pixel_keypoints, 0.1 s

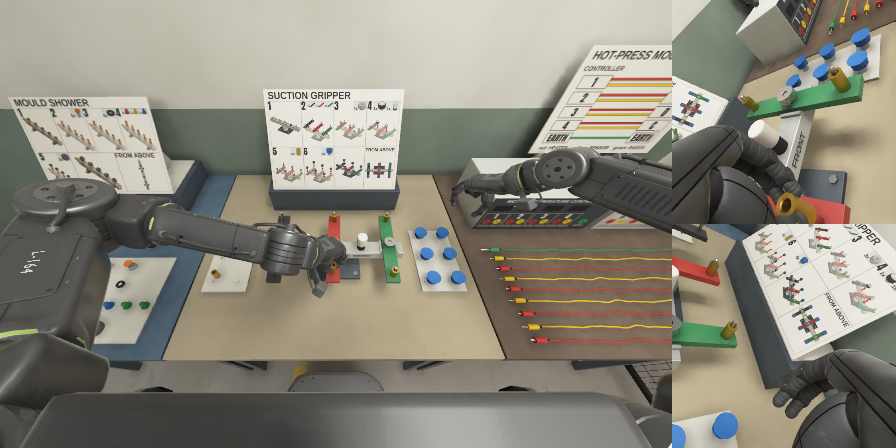R 327 -42 566, 0 61 79, -64 -61 46, 40, tips 13 13 105, 20 65 105, 5 66 105, -8 33 55, -18 32 50. L -7 104 549, 1 61 80, -71 57 -43, 11, tips 13 -28 104, 20 -51 105, 5 -52 105, -8 -36 47, -18 -35 43. Base. Head 0 52. Camera 646, 0 -61 -79

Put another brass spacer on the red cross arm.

R653417500639485497616463503t500500500i500501500m500500500r500500499l500500500 L495524513494567515498559507t501488496i499505498m500507497r500501500l501501501 B500500500 E501499
